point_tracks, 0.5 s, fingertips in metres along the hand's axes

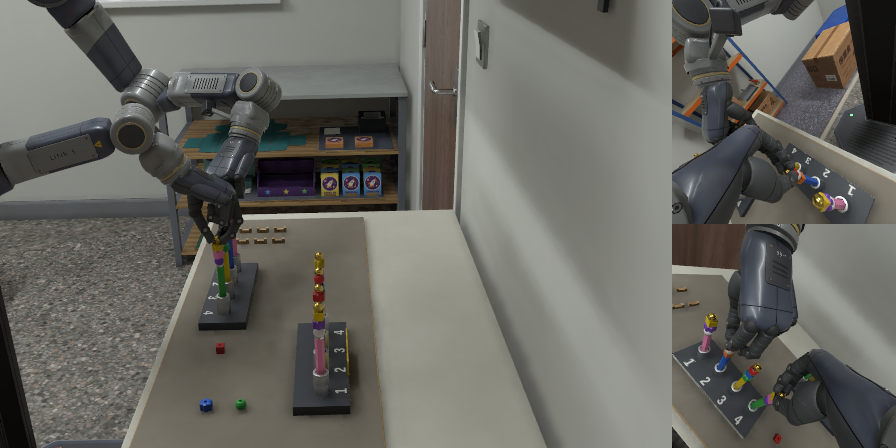R -209 20 1301, 3 92 39, 96 -13 23, 3, tips 16 38 124, 23 53 125, 7 59 126, -10 42 56, -22 42 51. L -207 -23 1404, 2 92 39, 46 -36 81, 2, tips 20 -37 124, 23 -52 125, 6 -54 124, -10 -42 57, -22 -41 51. Base. Camera 1462, -3 -92 -39
0: (208.5, 169.0, 1.254)
1: (208.1, 235.4, 1.298)
2: (221.6, 233.7, 1.304)
3 thumb: (0.016, 0.038, 0.124)
4 index: (0.023, 0.053, 0.125)
5 middle: (0.007, 0.059, 0.126)
6 ring: (-0.010, 0.042, 0.056)
7 little: (-0.022, 0.042, 0.051)
10: (219.3, 149.2, 1.357)
11: (227.9, 208.6, 1.412)
12: (221.2, 212.6, 1.395)
13 thumb: (0.020, -0.037, 0.124)
14 index: (0.023, -0.052, 0.125)
15 middle: (0.006, -0.054, 0.124)
16 ring: (-0.010, -0.042, 0.057)
17 little: (-0.022, -0.041, 0.051)
base: (0.000, 0.000, 0.000)

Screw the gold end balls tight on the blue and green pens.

0: (208.8, 169.4, 1.254)
1: (209.3, 235.7, 1.299)
2: (220.8, 234.2, 1.303)
3 thumb: (0.018, 0.049, 0.120)
4 index: (0.023, 0.050, 0.123)
5 middle: (0.006, 0.049, 0.121)
6 ring: (-0.010, 0.043, 0.056)
7 little: (-0.021, 0.041, 0.052)
10: (218.9, 149.2, 1.357)
11: (228.0, 209.1, 1.411)
12: (220.1, 212.3, 1.397)
13 thumb: (0.011, -0.047, 0.120)
14 index: (0.022, -0.046, 0.123)
15 middle: (0.006, -0.051, 0.123)
16 ring: (-0.011, -0.042, 0.056)
